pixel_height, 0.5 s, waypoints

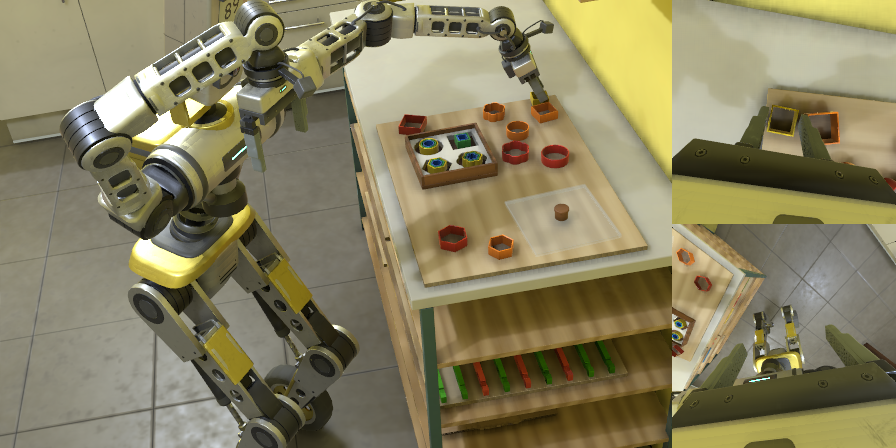R -182 831 1257, 0 100 0, -53 0 -85, 110. L 351 1201 1939, 44 90 2, 2 1 -100, 42. Base. Camera 1247, -7 62 78, 99 11 0

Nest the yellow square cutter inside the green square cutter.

R279143417 L539092041499500499493
